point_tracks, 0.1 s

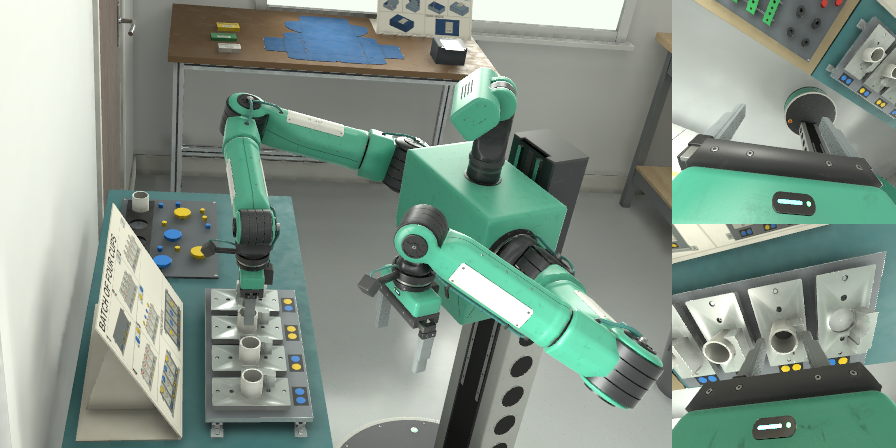R -186 183 1885, -11 85 51, -13 -53 84, 54. L 104 192 1444, -11 85 51, -45 -50 74, 110. Camera 1228, 12 -85 -51
0: (250.8, 262.5, 1.823)
1: (248.1, 320.1, 1.854)
2: (246.5, 298.9, 1.916)
10: (410.7, 280.5, 1.382)
11: (379.7, 317.5, 1.492)
12: (419.9, 365.8, 1.396)

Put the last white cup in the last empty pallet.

0: (250.8, 260.5, 1.820)
1: (248.0, 318.2, 1.851)
2: (246.5, 297.0, 1.913)
10: (410.6, 280.5, 1.383)
11: (379.5, 317.6, 1.492)
12: (419.8, 365.8, 1.396)
